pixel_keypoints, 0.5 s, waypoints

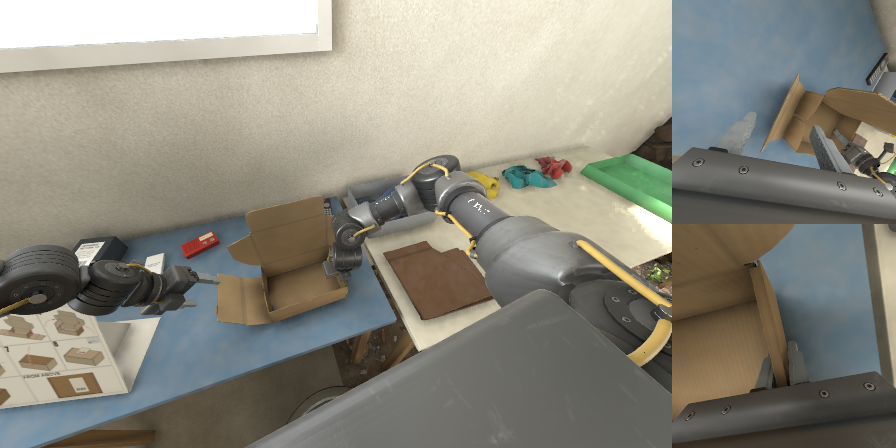R 6 170 782, -10 42 90, 94 -25 23, 12. L -349 177 588, 29 31 90, 73 -68 0, 75. Base. Camera 1520, 0 -68 -74

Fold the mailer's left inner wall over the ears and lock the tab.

R505557502496573502505569502 L305631574366612547342637573 B500500500
